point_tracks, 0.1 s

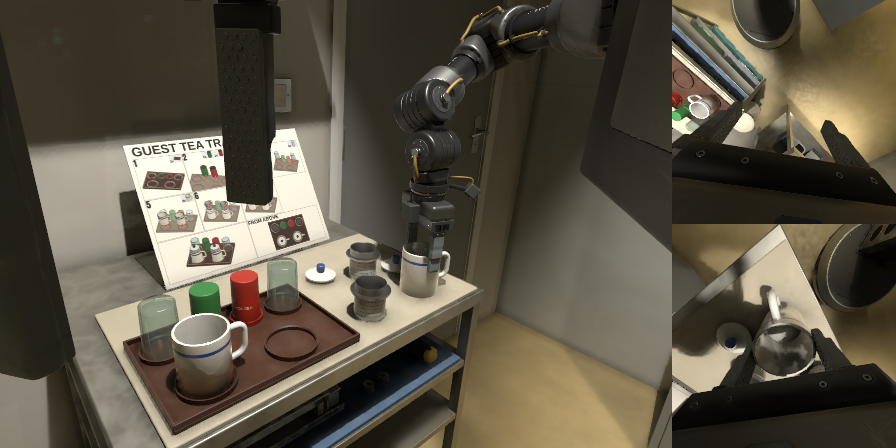R 166 63 844, -3 93 36, 35 35 -87, 74. L -55 -1 148, -2 93 36, -24 35 -91, 110. Base. Camera 442, 2 -93 -36
0: (426.8, 196.5, 0.800)
1: (408.6, 245.9, 0.885)
2: (433.6, 265.8, 0.803)
10: (117.9, -246.9, 0.104)
11: (-10.3, 327.2, 0.089)
12: (252.6, 173.4, 0.207)
base: (0.000, 0.000, 0.000)

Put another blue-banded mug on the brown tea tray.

0: (427.0, 195.2, 0.800)
1: (410.2, 246.0, 0.878)
2: (431.8, 263.2, 0.808)
10: (117.9, -246.5, 0.104)
11: (-9.9, 326.6, 0.089)
12: (252.6, 173.3, 0.207)
